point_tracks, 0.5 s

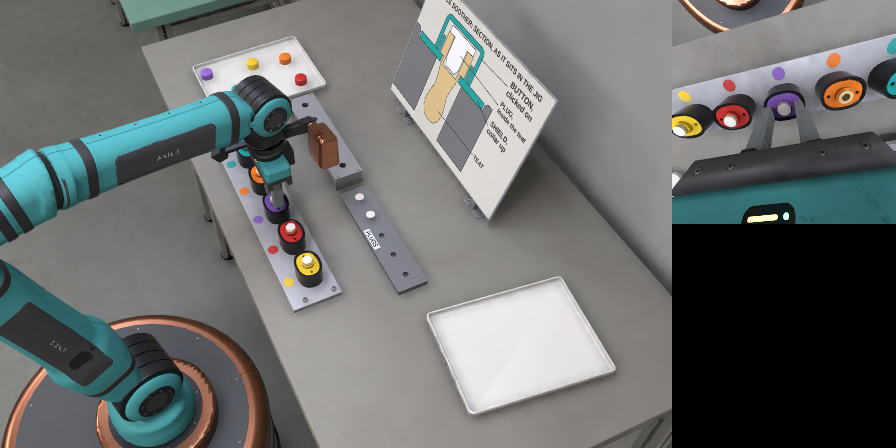R -118 -57 1453, 4 63 78, -41 -70 59, 30. Camera 2003, -4 -63 -78
0: (266.2, 148.9, 1.360)
1: (278.0, 202.1, 1.438)
2: (268.6, 184.4, 1.467)

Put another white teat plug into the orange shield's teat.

0: (310.8, 141.3, 1.334)
1: (320.4, 195.9, 1.412)
2: (310.0, 177.9, 1.442)
